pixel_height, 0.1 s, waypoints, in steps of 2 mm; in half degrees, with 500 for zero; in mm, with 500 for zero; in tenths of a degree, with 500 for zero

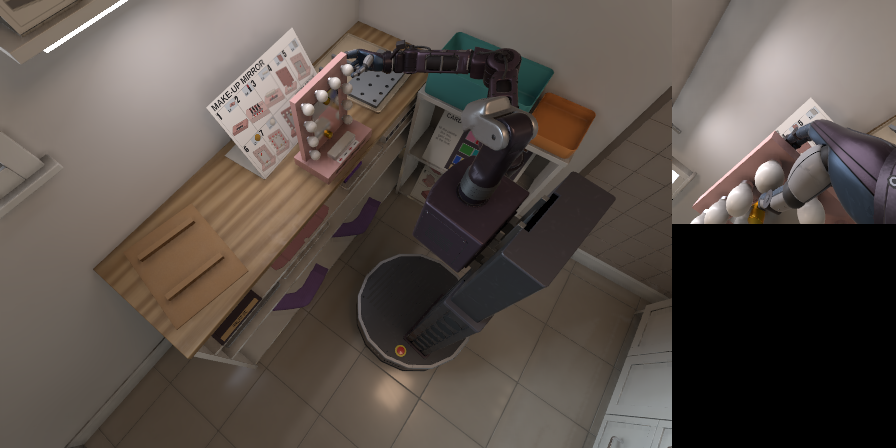R 5 741 879, -79 3 -62, -62 -1 79, 60, tips 12 4 105, 20 77 106, 6 77 105, -8 34 55, -18 33 50. Base. Camera 1817, -3 90 43, 100 4 0

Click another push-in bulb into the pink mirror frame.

R346066540499500501499t500496500i500500499m500494500r500499499l500500499 B500500500
